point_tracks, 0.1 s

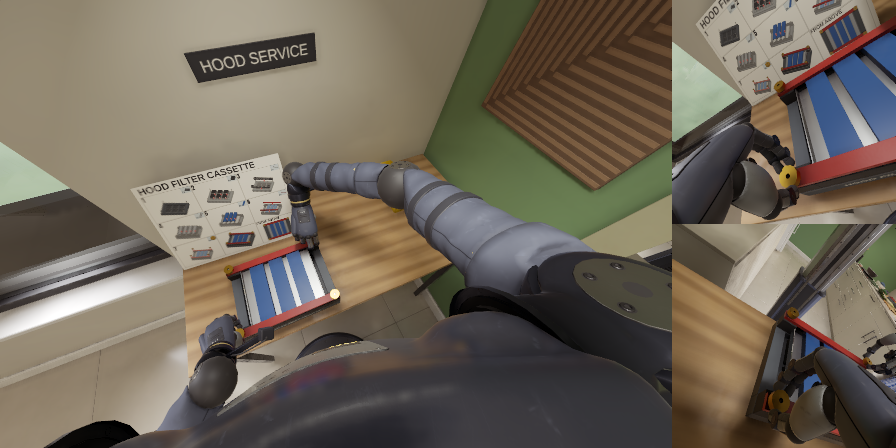R -78 48 747, 0 52 85, 20 83 -51, 21, tips 15 29 124, 24 64 126, 6 65 126, -10 40 65, -21 39 58. L -259 292 594, -1 53 85, 60 68 -42, 20, tips 14 -29 124, 24 -65 126, 6 -63 125, -10 -40 64, -21 -39 58. Base. Head -18 58. Camera 745, 0 -53 -85
0: (307.7, 218.0, 0.645)
1: (310.6, 232.3, 0.758)
2: (312.4, 242.9, 0.737)
3: (0.015, 0.029, 0.124)
4: (0.024, 0.064, 0.126)
5: (0.006, 0.065, 0.126)
6: (-0.010, 0.040, 0.065)
7: (-0.021, 0.039, 0.058)
10: (217.6, 326.9, 0.492)
11: (240.6, 340.1, 0.585)
12: (234.2, 326.7, 0.602)
13: (0.014, -0.029, 0.124)
14: (0.024, -0.065, 0.126)
15: (0.006, -0.063, 0.125)
16: (-0.010, -0.040, 0.064)
17: (-0.021, -0.039, 0.058)
base: (0.000, 0.000, 0.000)
head: (-0.315, 1.013)

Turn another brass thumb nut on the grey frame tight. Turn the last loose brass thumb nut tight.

0: (307.7, 217.7, 0.645)
1: (312.7, 234.1, 0.754)
2: (310.2, 240.6, 0.741)
3: (0.016, 0.037, 0.123)
4: (0.023, 0.060, 0.124)
5: (0.006, 0.059, 0.124)
6: (-0.010, 0.040, 0.062)
7: (-0.020, 0.039, 0.056)
10: (217.6, 326.7, 0.493)
11: (237.4, 338.3, 0.588)
12: (238.0, 327.9, 0.601)
13: (0.016, -0.036, 0.123)
14: (0.023, -0.058, 0.124)
15: (0.006, -0.061, 0.124)
16: (-0.010, -0.040, 0.062)
17: (-0.021, -0.040, 0.056)
head: (-0.318, 1.011)
